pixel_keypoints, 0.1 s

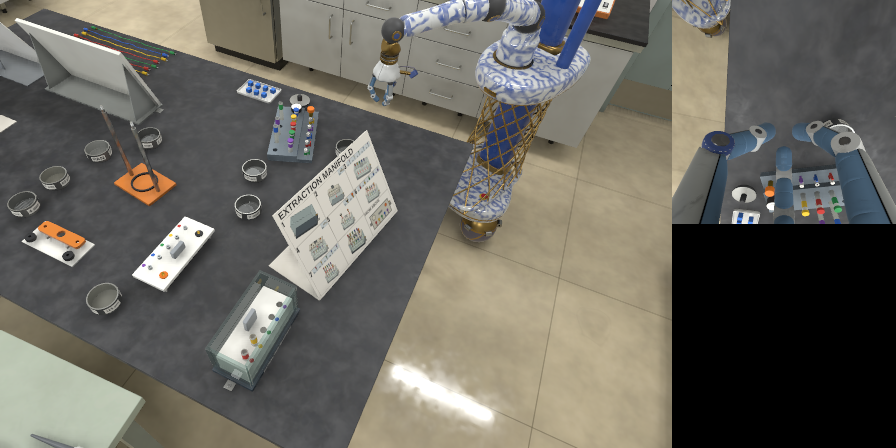R 165 -443 1585, -5 63 78, -67 56 -49, 22, tips 0 -19 147, 16 9 147, -16 9 147. Base. Camera 1924, 4 -63 -78

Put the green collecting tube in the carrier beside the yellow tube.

R550267500549308500542316500t500500500i500500500m500500500 B526470499
